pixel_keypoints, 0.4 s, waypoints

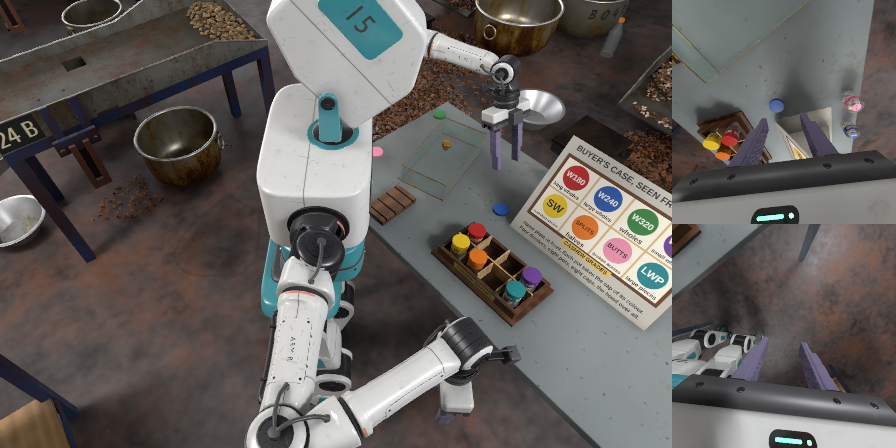R 201 338 913, 3 62 78, -6 78 -62, 57. L 482 -179 1349, 20 82 54, 87 -40 29, 60. Base. Camera 1109, -3 -62 -78

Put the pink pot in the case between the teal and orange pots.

R613727500 L688327529703374525687395518 B500500500
